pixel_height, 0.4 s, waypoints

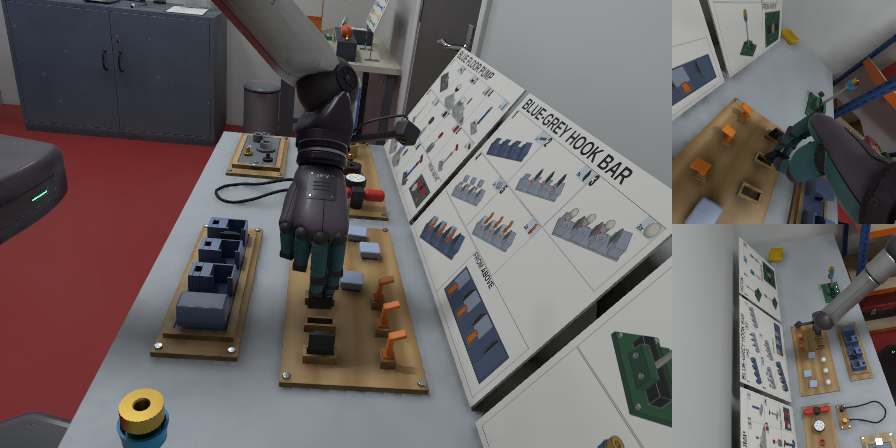R 21 353 518, -1 100 -1, 2 -1 -100, 5, tips 15 36 124, 24 55 126, 6 56 125, -10 40 61, -21 40 55. Camera 424, 5 47 88, 99 -10 0

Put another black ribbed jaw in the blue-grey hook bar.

R267238096495499512495t501510497i499494498m500496498r500501497l500501498
